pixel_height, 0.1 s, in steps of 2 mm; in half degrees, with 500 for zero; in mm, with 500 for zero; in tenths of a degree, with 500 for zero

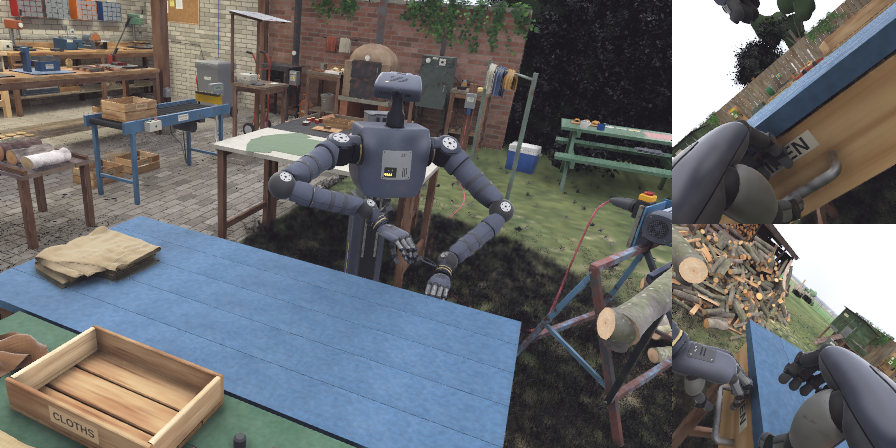R 301 733 1521, 31 90 -30, 66 -43 -62, 56, tips 15 11 125, 21 82 126, 4 83 125, -12 83 122, -27 85 109. L 396 887 1477, -23 81 -54, 32 58 75, 37, tips 15 -24 124, 21 -70 126, 3 -83 128, -12 -70 121, -28 -72 109. Base. Camera 1621, 3 38 93, 100 -9 0

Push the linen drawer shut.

R404259444500500500499t500499500i500500500m500500500r500500500l500500500 L427304372500501500505t500500500i500500499m500492500r500501500l500500500 B500500500
